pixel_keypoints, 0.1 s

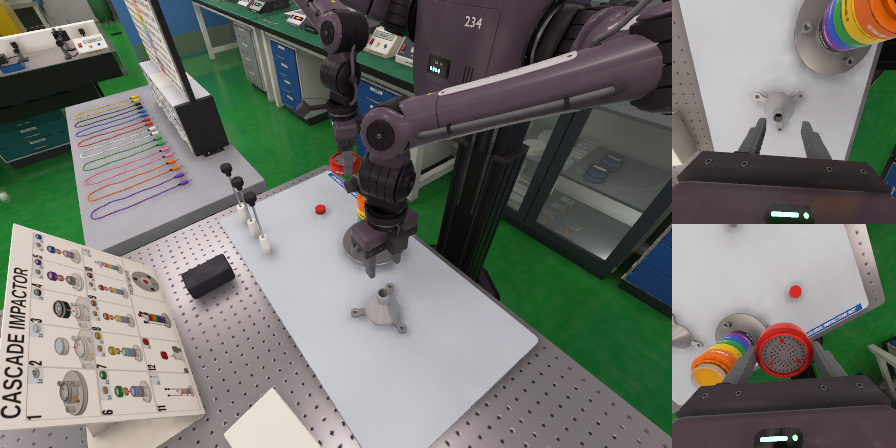R 23 -158 808, 7 71 70, -15 -69 71, 76. L 92 77 628, 7 71 70, 85 -41 32, 50. Base. Camera 652, -7 -71 -70

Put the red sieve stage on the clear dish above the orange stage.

R516338439520425447514396443 L549521514560570512532595512 B500500500
